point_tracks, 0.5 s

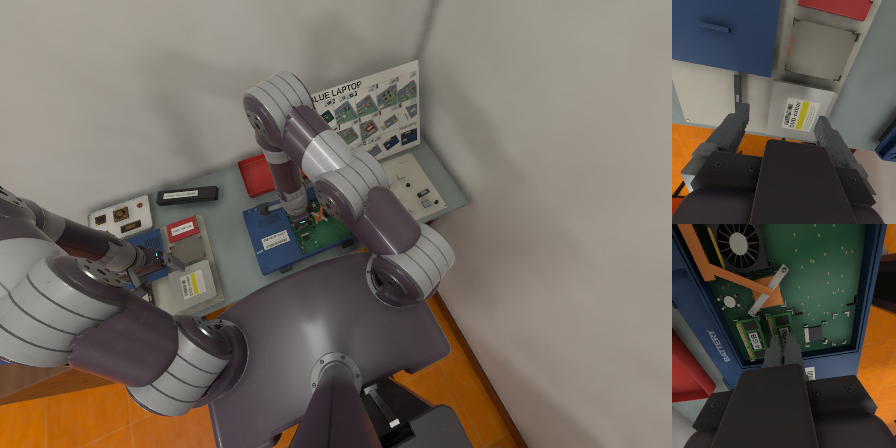R -115 -2 881, 0 41 91, 40 84 -37, 8. L -499 143 771, 1 40 91, 92 -37 16, 94. Base. Camera 865, 0 -40 -91
0: (295.0, 205.2, 0.771)
1: (298.4, 218.8, 0.886)
2: (301.4, 226.0, 0.876)
10: (132.6, 261.2, 0.661)
11: (181.6, 264.9, 0.779)
12: (141.3, 280.5, 0.762)
base: (0.000, 0.000, 0.000)

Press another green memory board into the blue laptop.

0: (296.9, 207.1, 0.779)
1: (300.6, 221.2, 0.893)
2: (302.7, 226.3, 0.885)
10: (132.6, 261.2, 0.661)
11: (181.6, 264.9, 0.779)
12: (141.2, 280.5, 0.762)
